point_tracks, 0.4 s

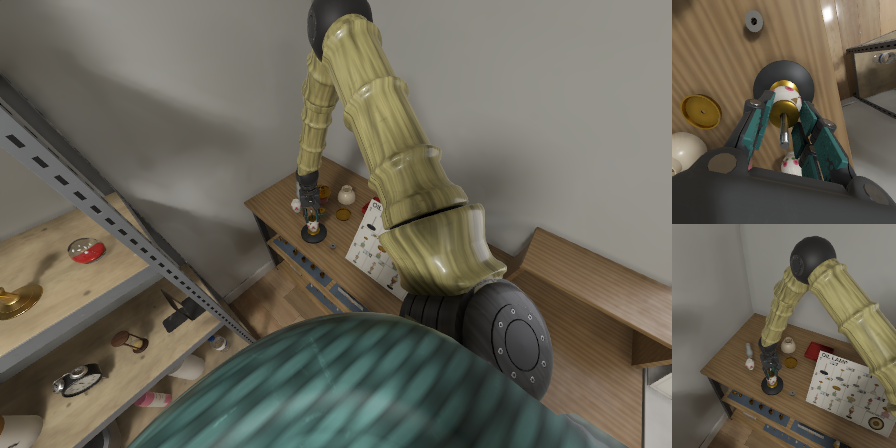R -109 -36 1015, 0 65 76, -99 12 -11, 34. Base. Head -39 50. Camera 878, 0 -65 -76
0: (308.7, 195.4, 0.923)
1: (317.0, 214.3, 1.018)
2: (305.0, 215.7, 1.012)
base: (0.000, 0.000, 0.000)
head: (-0.673, 0.868)

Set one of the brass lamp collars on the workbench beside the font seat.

0: (308.7, 193.8, 0.916)
1: (316.4, 213.1, 1.010)
2: (305.5, 214.3, 1.005)
head: (-0.672, 0.867)
